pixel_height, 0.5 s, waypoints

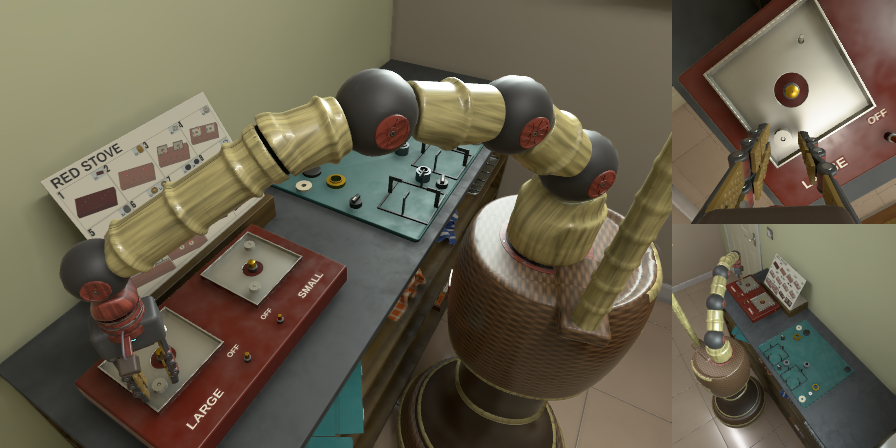R -318 709 393, 0 100 0, 90 0 43, 37. Base. Camera 816, -1 67 74, 100 2 0

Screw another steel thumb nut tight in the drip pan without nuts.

R155378107500369500500 B500500500
